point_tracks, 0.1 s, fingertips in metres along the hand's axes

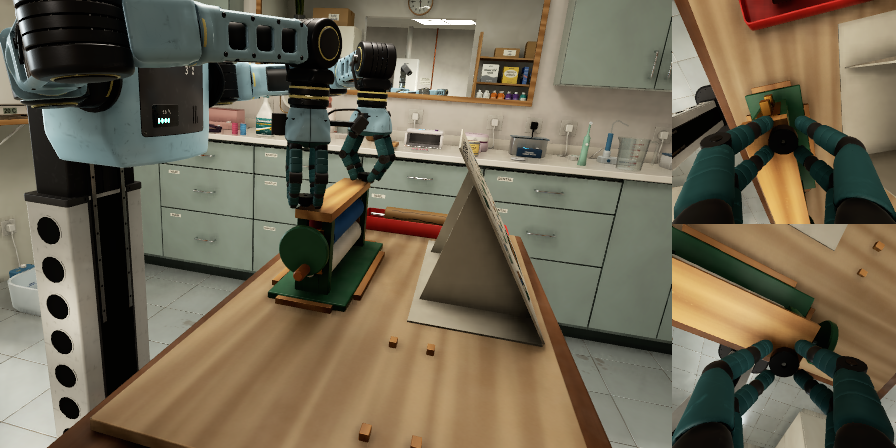R -49 -44 703, -6 96 28, 16 29 -94, 22, tips 19 -19 131, 19 19 131, -19 18 131, -19 -19 131. L 63 -104 935, -6 96 28, 88 18 -44, 21, tips 19 19 131, 19 -19 131, -19 -19 131, -19 19 131. Base. Camera 340, 6 -96 -28
0: (307.0, 115.6, 0.669)
1: (302.3, 191.8, 0.723)
2: (305.0, 198.0, 0.683)
3 thumb: (0.019, -0.019, 0.131)
4 index: (0.019, 0.019, 0.131)
5 middle: (-0.019, 0.018, 0.131)
6 ring: (-0.019, -0.019, 0.131)
10: (370.0, 112.9, 0.902)
11: (374.5, 173.9, 0.926)
12: (356.2, 171.2, 0.944)
13 thumb: (0.019, 0.019, 0.131)
14 index: (0.019, -0.019, 0.131)
15 middle: (-0.019, -0.019, 0.131)
16 ring: (-0.019, 0.019, 0.131)
base: (0.000, 0.000, 0.000)

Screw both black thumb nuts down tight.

0: (307.2, 115.4, 0.669)
1: (294.9, 192.0, 0.717)
2: (312.8, 197.4, 0.689)
5 middle: (-0.019, 0.019, 0.131)
10: (370.1, 112.8, 0.901)
11: (375.1, 172.8, 0.938)
12: (355.4, 172.1, 0.932)
13 thumb: (0.018, 0.019, 0.131)
